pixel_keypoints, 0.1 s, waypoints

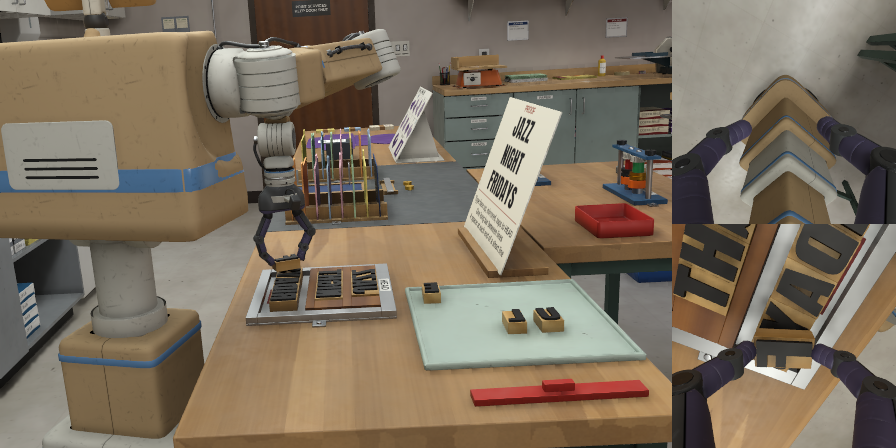R -101 65 1420, 6 97 24, -93 14 -35, 45, tips 0 -31 146, 0 31 146. L -571 -3 1564, 5 97 25, 87 -17 47, 56, tips 0 37 146, 0 -36 147. Base. Camera 467, -6 -97 -25

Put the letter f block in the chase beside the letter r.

R445459500461544498437549502t500511498i500483496 L235417500261492501223501499t500500500i500500500 B485504459
